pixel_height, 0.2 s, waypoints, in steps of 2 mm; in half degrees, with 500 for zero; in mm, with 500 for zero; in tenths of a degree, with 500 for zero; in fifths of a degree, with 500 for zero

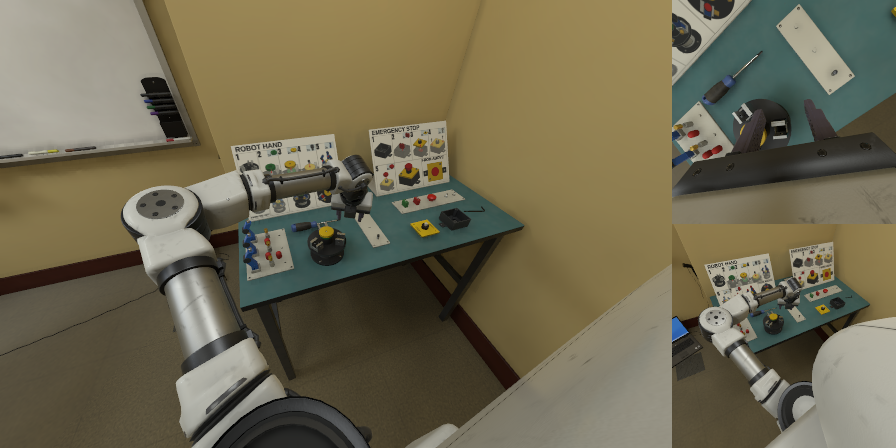R 44 451 562, 0 91 42, 99 6 -12, 55. Base. Head -26 41. Camera 1451, 0 65 76, 100 0 0

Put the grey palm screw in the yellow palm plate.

R362216491477508502473 B500500500 E501500
